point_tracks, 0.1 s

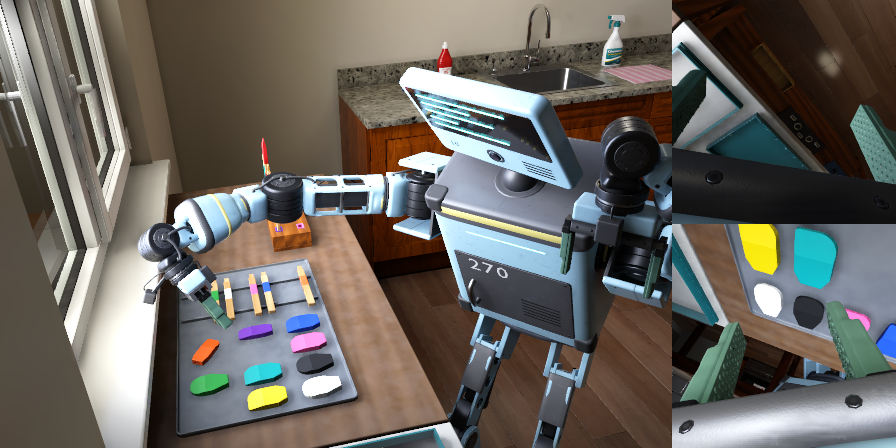R -237 202 1248, 60 79 15, -33 7 94, 62. L 411 80 907, 6 88 47, 79 25 -56, 110. Base. Camera 903, -6 -88 -47
0: (185.3, 275.1, 1.230)
1: (224.8, 321.0, 1.209)
2: (218.9, 317.9, 1.286)
10: (617.8, 204.5, 0.851)
11: (651.3, 288.4, 0.871)
12: (562.0, 263.2, 0.944)
base: (0.000, 0.000, 0.000)

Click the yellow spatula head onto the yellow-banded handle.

0: (194.3, 302.6, 1.183)
1: (233.2, 353.3, 1.183)
2: (228.0, 338.3, 1.259)
10: (617.9, 204.8, 0.851)
11: (651.4, 288.6, 0.871)
12: (562.0, 263.3, 0.944)
